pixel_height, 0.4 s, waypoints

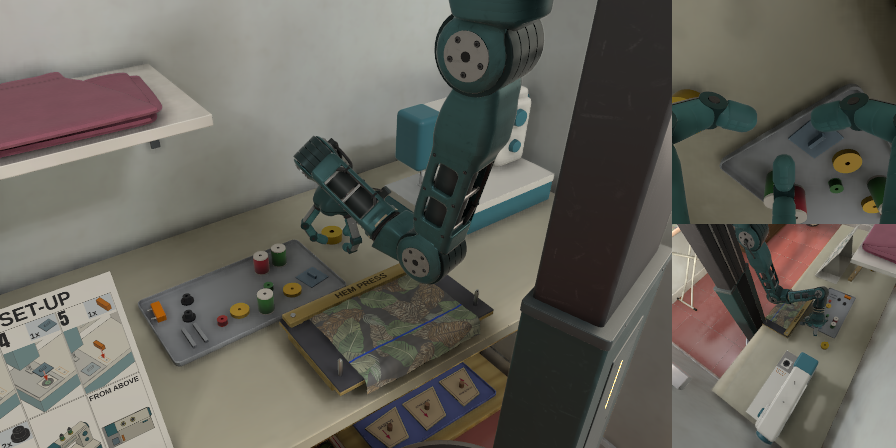R -5 706 997, 1 100 2, -51 2 -86, 45, tips 0 -31 136, 27 15 136, -27 16 137. Base. Camera 771, -1 55 83, 100 2 0

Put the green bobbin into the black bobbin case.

R271273039499492501501t500500500i499500500m500500500 B500500500
